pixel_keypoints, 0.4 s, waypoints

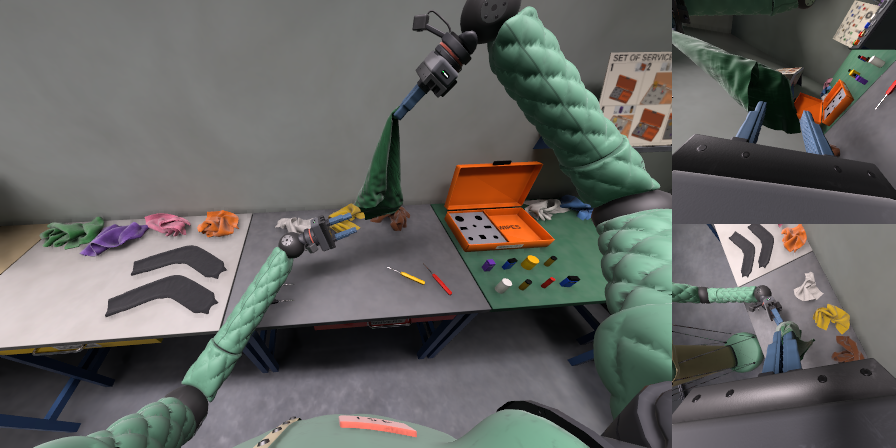R 150 -260 522, -57 53 63, 13 -69 71, 2. L 48 -1 737, 94 -35 -5, 32 78 54, 49. Base. Head -5 44. Camera 1581, 0 -71 -70

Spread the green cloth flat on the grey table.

R604246478560327476559320486 L474517493510506504504486484 B500500500
